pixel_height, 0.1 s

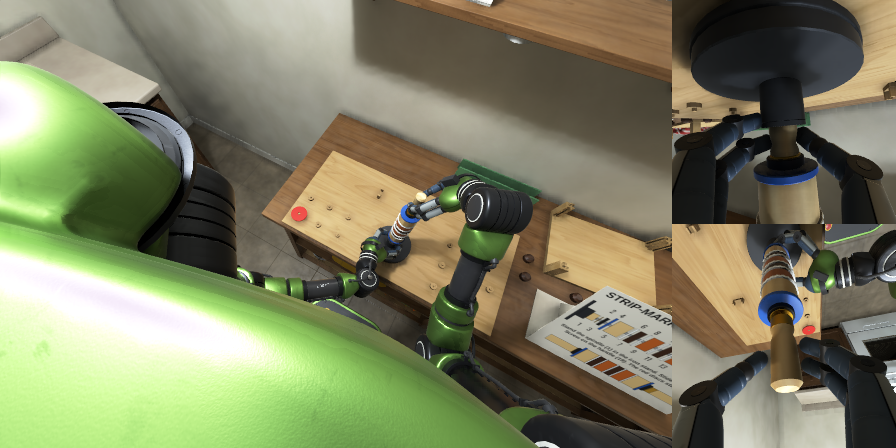R 218 566 314, -43 85 31, -61 -2 -79, 32, tips 0 -25 145, 12 24 146, -12 24 147. L 210 849 315, 72 47 51, -49 -17 85, 25, tips 0 19 145, 12 -28 146, -12 -17 145. Base. Camera 931, 0 91 40, 100 0 0

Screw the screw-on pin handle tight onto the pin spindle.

R420199369502431501484t500506500i500494500m500494500 L393238083500500500485t500475489i500522493m500527486 B500500500
